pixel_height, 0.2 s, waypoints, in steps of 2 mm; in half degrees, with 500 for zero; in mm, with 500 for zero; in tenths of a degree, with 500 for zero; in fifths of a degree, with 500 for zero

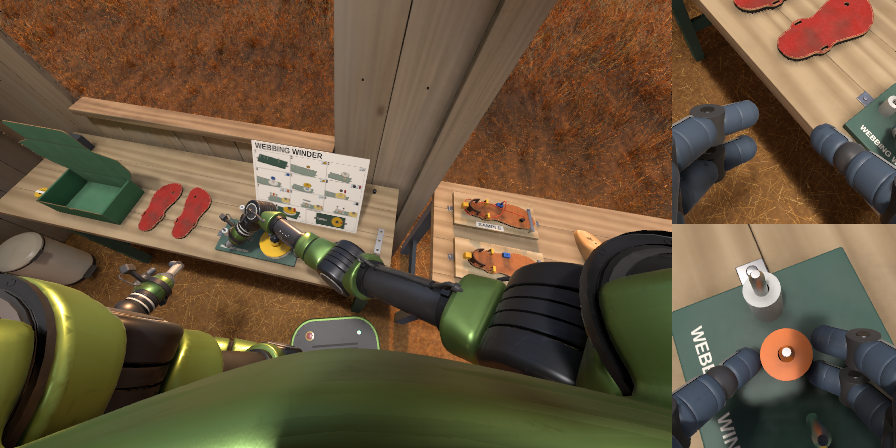R -384 799 378, -51 80 31, 50 -1 87, 28, tips 0 -23 146, 12 24 146, -12 21 146. L -495 643 192, -44 65 62, 81 -1 58, 31, tips 0 25 146, 12 -23 147, -12 -23 146. Base. Head -4 62. Camera 1635, 0 88 47, 100 0 0

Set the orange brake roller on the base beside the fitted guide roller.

R233232427500500500510t500495500i500503500m500508501 L162269497500500500499t500500500i500500500m500499500 B500500500
